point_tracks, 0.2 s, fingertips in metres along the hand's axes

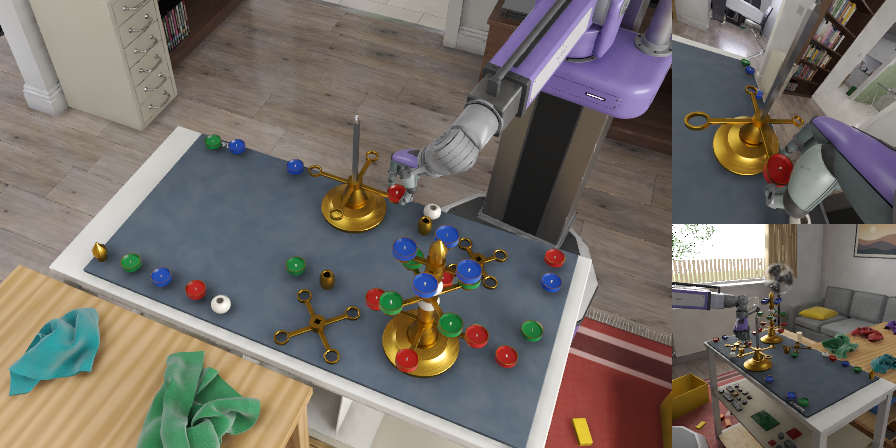R 131 -72 1451, -17 69 71, -39 -70 59, 20, tips 15 17 122, 16 71 123, 7 33 70, -8 29 65, -17 31 56. Base. Camera 1163, 0 -65 -76
0: (409.5, 146.8, 1.367)
1: (399.9, 195.8, 1.439)
2: (391.7, 183.3, 1.463)
3 thumb: (0.015, 0.017, 0.122)
4 index: (0.016, 0.071, 0.123)
5 middle: (0.007, 0.033, 0.070)
6 ring: (-0.008, 0.029, 0.065)
7 little: (-0.017, 0.031, 0.056)
base: (0.000, 0.000, 0.000)

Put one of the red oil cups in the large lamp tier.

0: (410.0, 146.4, 1.365)
1: (400.6, 195.7, 1.438)
2: (392.0, 182.7, 1.462)
3 thumb: (0.015, 0.016, 0.122)
4 index: (0.016, 0.072, 0.123)
6 ring: (-0.008, 0.028, 0.065)
